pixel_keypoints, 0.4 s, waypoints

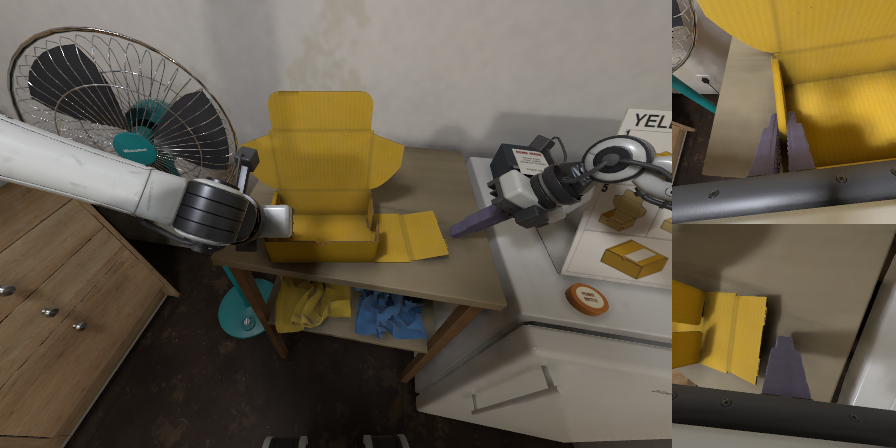R 267 15 545, -46 40 79, 88 32 35, 0. L -133 8 526, 0 8 100, 100 0 0, 9. Base. Head -1 48. Camera 1285, 0 -67 -74

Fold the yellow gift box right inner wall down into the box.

R675472497615506496624512500 L418498496442505497432505497 B500500500
